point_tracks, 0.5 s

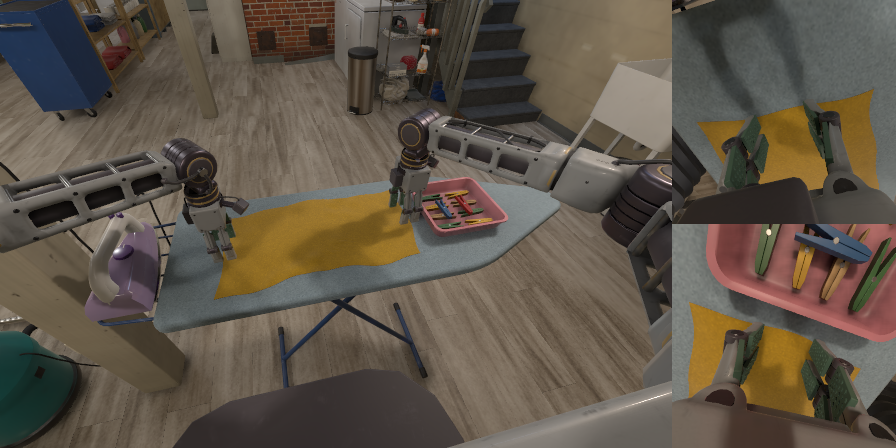R 185 -41 790, 1 71 70, 26 67 -69, 61. L -270 48 698, 0 70 72, -26 -69 67, 60. Camera 1447, 0 -70 -71
0: (410.3, 171.1, 0.706)
1: (396.5, 198.9, 0.818)
2: (409.1, 217.9, 0.762)
10: (207.3, 206.3, 0.612)
11: (222.9, 231.3, 0.724)
12: (223.0, 255.7, 0.671)

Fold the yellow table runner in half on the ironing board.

0: (410.0, 178.5, 0.722)
1: (396.4, 204.6, 0.834)
2: (408.9, 223.7, 0.778)
10: (211.0, 214.4, 0.627)
11: (225.7, 237.6, 0.740)
12: (226.0, 262.0, 0.686)
